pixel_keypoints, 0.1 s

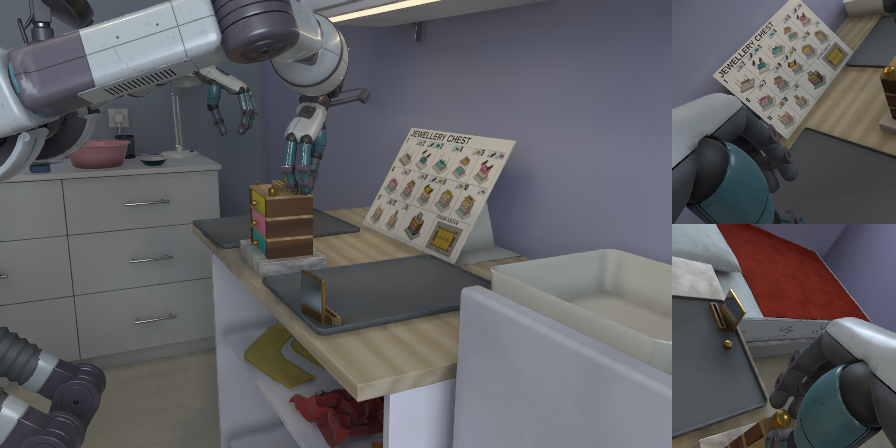R -65 -84 1246, -6 97 21, -39 17 -91, 21, tips 22 37 153, 34 78 155, 9 79 154. L -273 -254 1581, 5 97 23, -100 3 9, 28, tips 22 -34 153, 34 -83 155, 9 -82 154. Base. Camera 388, 0 -97 -23

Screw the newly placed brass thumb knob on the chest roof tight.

R471352500471437497465439503t500505500i500496500m500496500 L392286500386356500406355500t500500500i500500500m500500500 B500500500
